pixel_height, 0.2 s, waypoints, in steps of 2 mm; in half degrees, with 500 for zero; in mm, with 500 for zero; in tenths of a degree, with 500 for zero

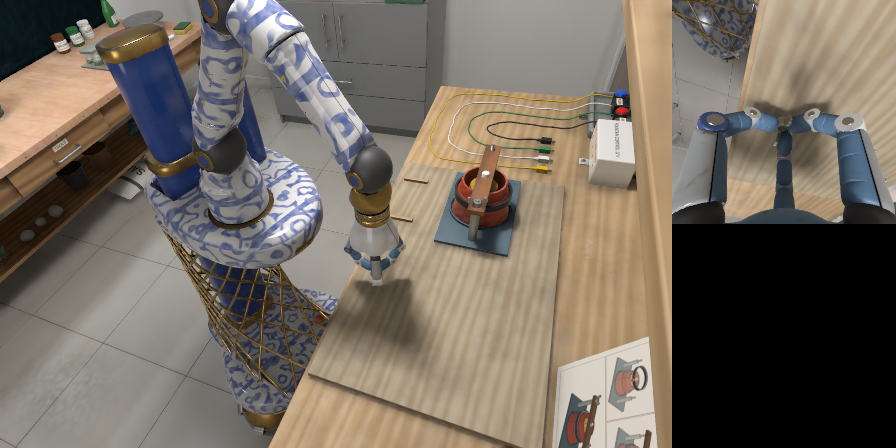R 2 670 541, 0 100 0, 85 0 -52, 11, tips 0 -16 132, 10 6 131, -11 7 131. Base. Camera 1572, -8 70 71, 99 12 0

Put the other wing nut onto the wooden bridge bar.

R408231471501412500489t500505498i495497497m505496496 B500500500
